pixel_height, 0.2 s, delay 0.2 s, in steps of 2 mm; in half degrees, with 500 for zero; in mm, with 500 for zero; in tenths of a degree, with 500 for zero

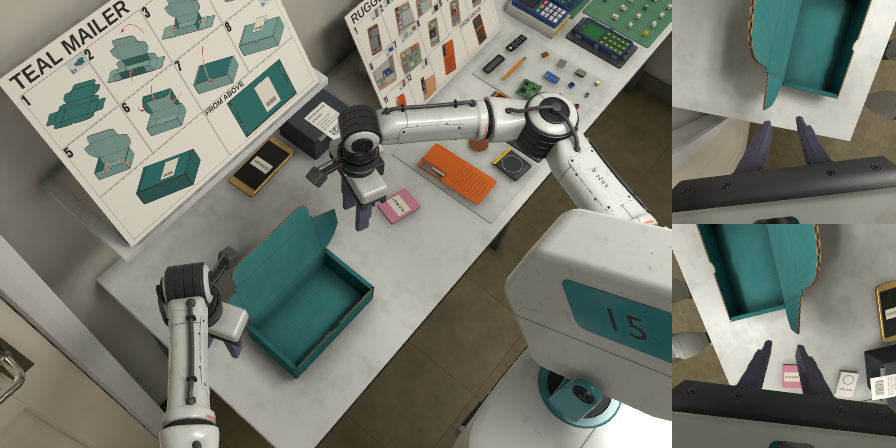R 37 1146 642, 0 100 -3, -44 3 90, 42. L -196 1147 384, 4 100 1, 94 -3 -35, 42. Base. Camera 2100, 0 88 48, 100 0 0

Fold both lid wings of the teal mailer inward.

R342202480499457497500 L208330480497543499500
